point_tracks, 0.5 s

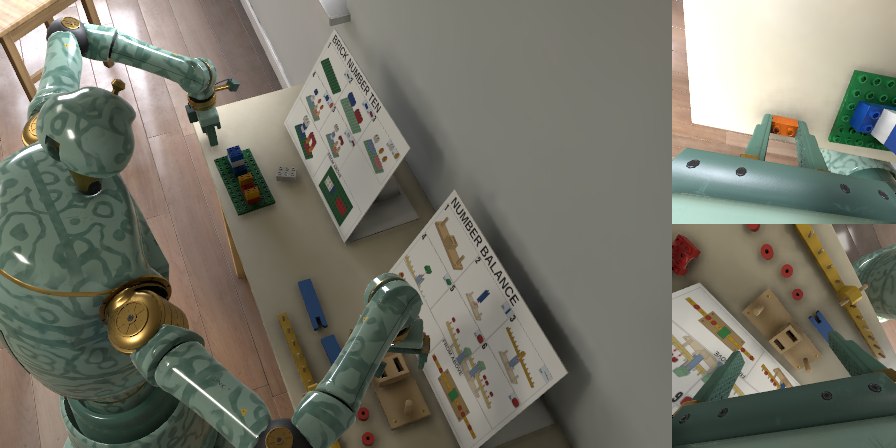R 95 247 1321, 2 59 81, -100 -6 7, 110. L -321 -227 1860, 2 59 81, 35 75 -56, 31. Base. Camera 1374, -2 -60 -80
0: (389.3, 326.8, 1.224)
1: (422.5, 360.5, 1.316)
2: (351.4, 355.7, 1.325)
10: (202.4, 101.4, 1.763)
11: (213.0, 141.9, 1.846)
12: (208.0, 128.4, 1.875)
base: (0.000, 0.000, 0.000)

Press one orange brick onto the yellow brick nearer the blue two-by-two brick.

0: (389.4, 326.9, 1.224)
1: (422.6, 360.6, 1.316)
2: (351.4, 355.7, 1.325)
10: (208.9, 92.7, 1.682)
11: (215.1, 134.4, 1.767)
12: (218.9, 122.3, 1.791)
